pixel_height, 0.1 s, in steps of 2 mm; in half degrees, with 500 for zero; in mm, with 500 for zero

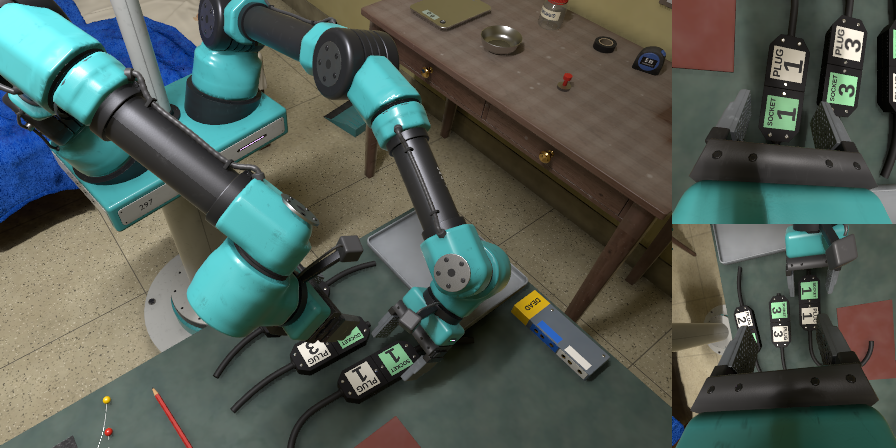R -10 617 368, 50 79 36, 58 0 -81, 73. L 102 775 377, -59 73 -34, -50 0 86, 74. Camera 1621, 0 77 64, 100 0 0

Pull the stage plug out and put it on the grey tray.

R326304502 L393358415499500502500
